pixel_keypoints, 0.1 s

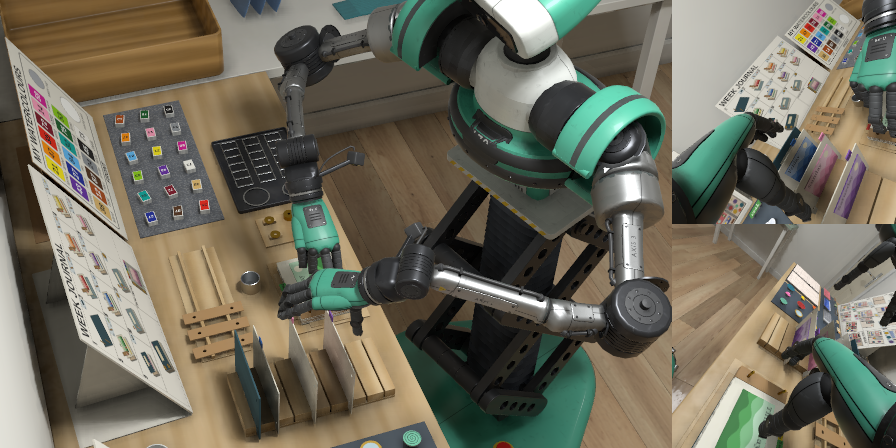R -18 83 1998, 1 76 65, 30 62 -73, 89, tips 15 -6 125, 24 99 126, 6 97 125, -10 40 66, -22 39 60. L -20 145 1776, -21 64 74, 93 36 -5, 96, tips 15 12 123, 21 -106 124, 4 -106 125, -13 -107 122, -28 -104 102. Base. Camera 1553, 1 -71 -70

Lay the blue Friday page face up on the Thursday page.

R475490496476546492485594496t500511500i500490500m500488500r500500500l500500500 L503566500 B500500500
